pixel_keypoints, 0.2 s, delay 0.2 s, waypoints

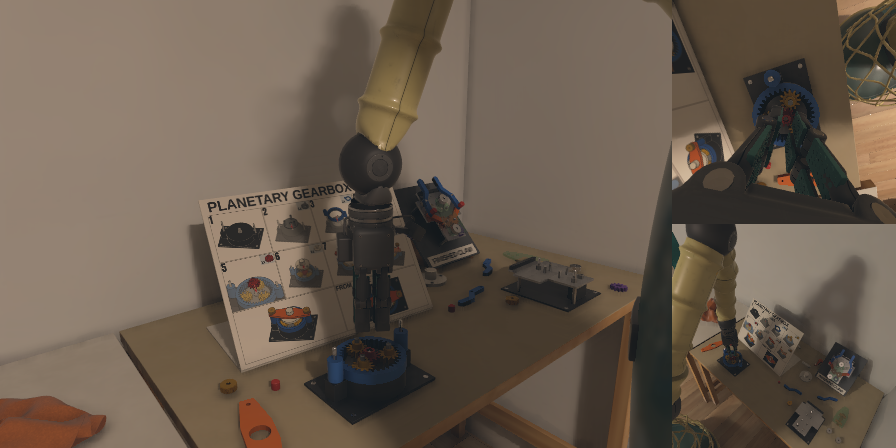R 53 139 712, 3 96 27, 6 27 -96, 16. Base. Camera 431, -3 -97 -26

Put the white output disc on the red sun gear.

R544489527540588547548615502 B500500500
